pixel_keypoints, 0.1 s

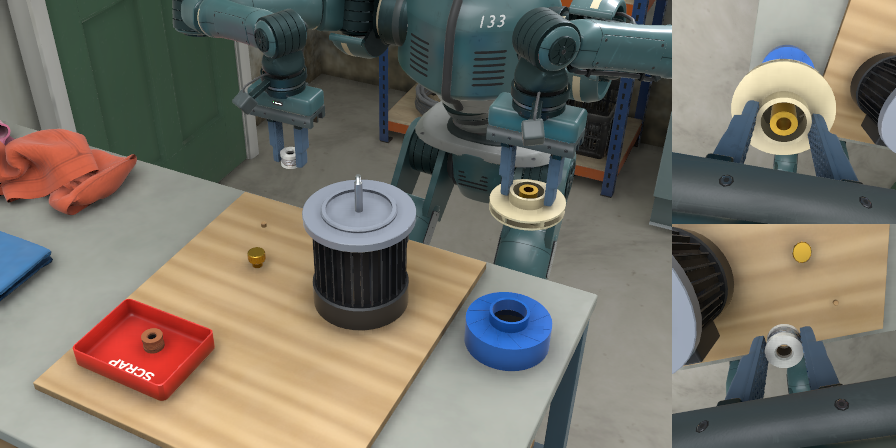R -73 -109 1393, 4 80 59, -88 -26 40, 31. L 250 -45 1133, 3 81 59, -88 -26 40, 47. Base. Camera 936, -3 -81 -59

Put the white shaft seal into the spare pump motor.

R464281463475387469464383461 L700325500669439498712455502 B500500500
